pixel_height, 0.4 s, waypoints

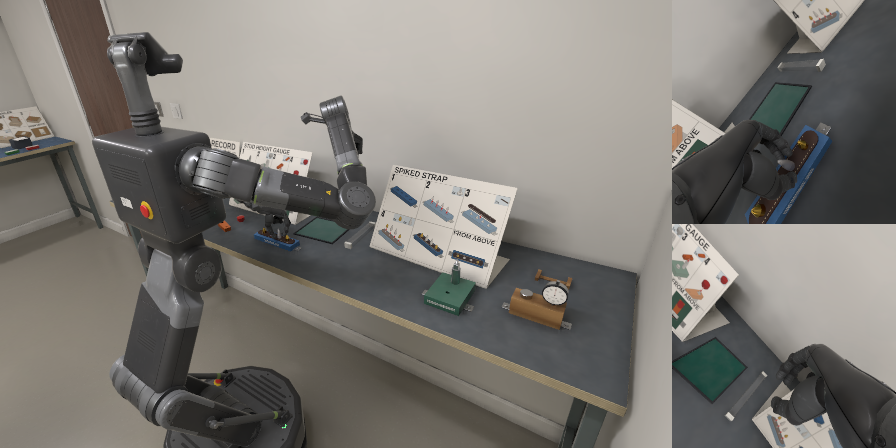R 5 397 1200, -1 100 0, 36 0 93, 24, tips 15 27 124, 24 66 125, 7 66 125, -10 40 66, -21 39 59. L -257 657 1237, 0 100 -1, -88 0 -48, 22, tips 15 -28 125, 24 -65 125, 6 -66 125, -10 -40 62, -22 -40 56. Base. Camera 699, -3 45 89, 100 7 0

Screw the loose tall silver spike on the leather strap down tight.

R345164302t500500500m500500500r500500500l500500500 L278233042501403500501t500500499i500501500m501500500r500500503l501501503
